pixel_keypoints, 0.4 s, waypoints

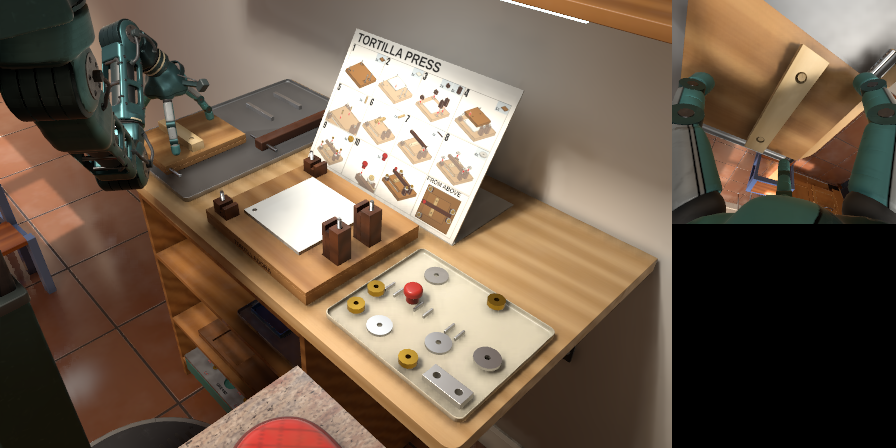R -362 -212 1366, 3 78 62, -74 44 -51, 148, tips 0 -90 149, 78 45 149, -77 45 149. Base. Camera 723, -1 -79 -61

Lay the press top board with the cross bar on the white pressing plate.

R320217452365280457296318454t500499500i500500500m500500500 B500500500
